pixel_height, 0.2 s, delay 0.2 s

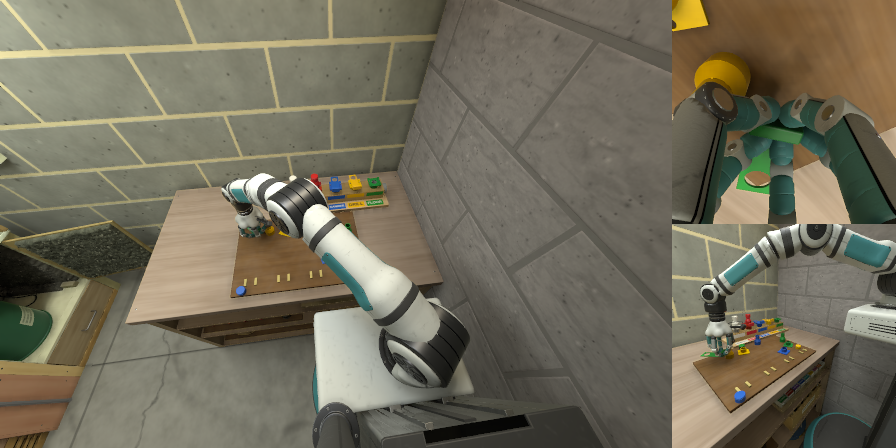R -338 806 533, 0 100 0, -98 0 -18, 16, tips 0 -18 145, 10 -6 146, 11 15 144, -8 8 146, -17 -3 145. Base. Head -7 54. Camera 876, 0 81 58, 100 0 0

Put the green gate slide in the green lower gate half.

R260216154500507500485t500507497i490509493m494493496r511492493l510496496
